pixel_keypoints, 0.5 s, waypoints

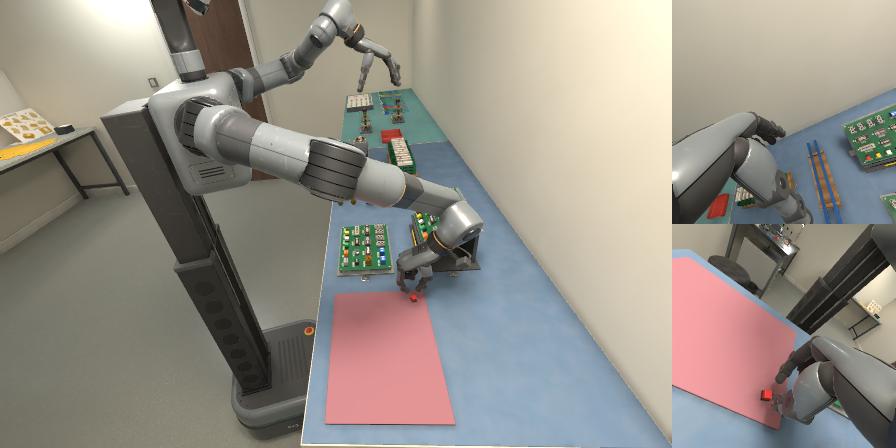R 202 166 803, 12 82 56, -97 -1 23, 4, tips 17 32 123, 25 62 124, 6 43 74, -13 40 65. L 131 -430 941, 12 82 56, -97 22 -11, 96, tips 17 13 122, 29 -106 123, 6 -107 125, -18 -107 121. Base. Camera 1509, -12 -82 -56

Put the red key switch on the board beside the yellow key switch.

R577546502582598501569597503t499496501i500503501m500500502r500500502 L539224500 B500500500
